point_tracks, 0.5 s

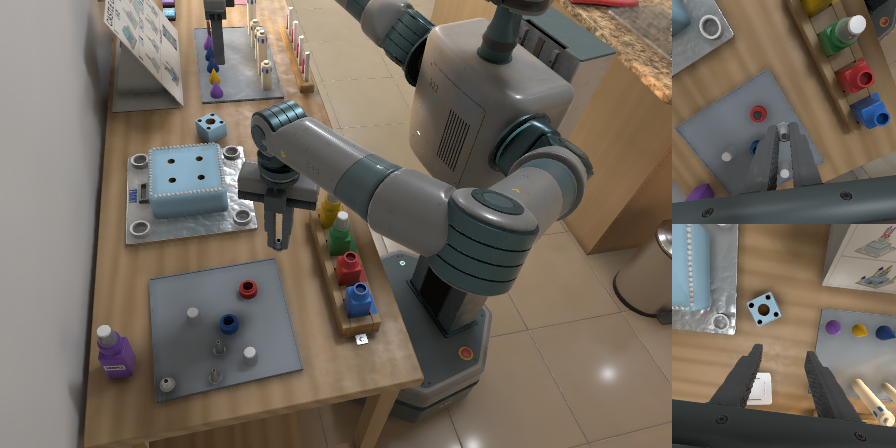R -292 -429 1262, -9 65 75, -20 -75 63, 56. L -106 29 934, -10 65 75, 99 15 -1, 14. Base. Camera 1767, 9 -65 -75
0: (213.7, 4.3, 1.171)
1: (218.9, 59.7, 1.238)
2: (217.3, 43.2, 1.286)
10: (278.5, 193.7, 0.843)
11: (286.8, 240.3, 0.934)
12: (268.5, 237.4, 0.934)
base: (0.000, 0.000, 0.000)

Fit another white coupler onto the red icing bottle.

0: (213.7, 4.3, 1.171)
1: (218.8, 59.6, 1.238)
2: (217.2, 43.1, 1.286)
10: (352.4, 186.6, 0.867)
11: (350.1, 231.3, 0.959)
12: (339.6, 231.0, 0.957)
